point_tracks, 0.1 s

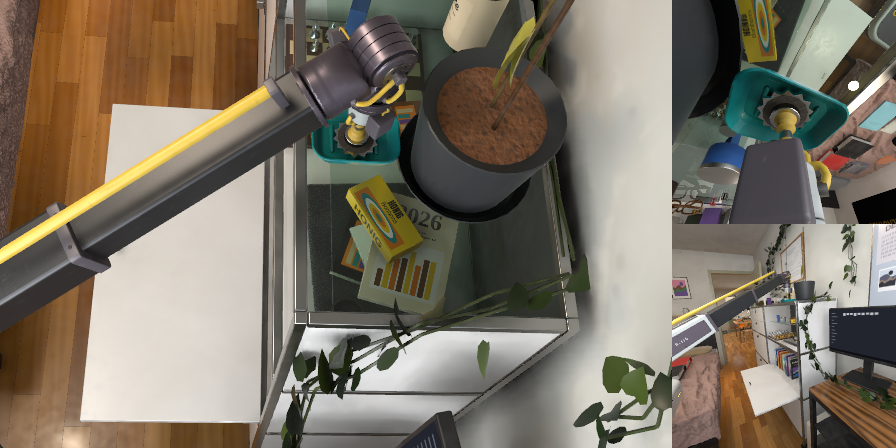R 29 -125 1172, -14 41 90, -76 55 -36, 0. Camera 1782, 14 -41 -90
0: (370.8, 85.0, 1.064)
1: (360.9, 129.2, 1.176)
2: (350.2, 136.6, 1.169)

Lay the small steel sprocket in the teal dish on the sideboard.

0: (370.4, 85.3, 1.065)
1: (371.3, 122.2, 1.184)
2: (339.0, 144.3, 1.163)
